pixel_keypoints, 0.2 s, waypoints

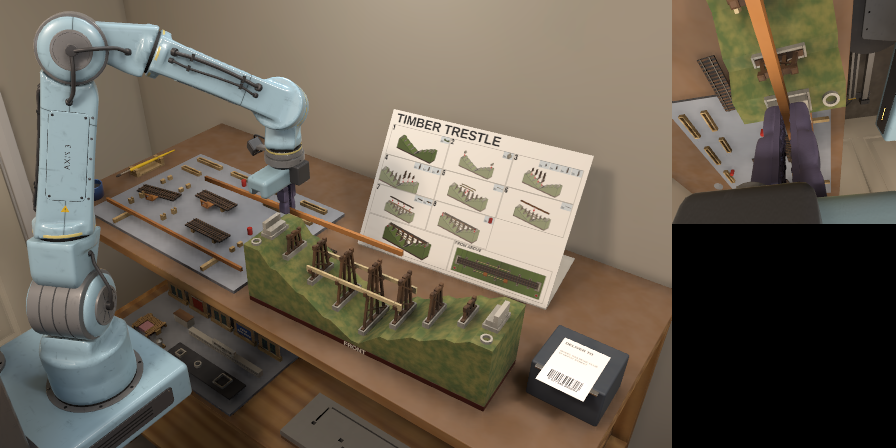R -87 -36 1211, 2 83 55, -60 45 -66, 5. Base. Camera 851, -2 -83 -55

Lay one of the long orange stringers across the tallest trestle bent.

R474393480481479480474486482 B500500500
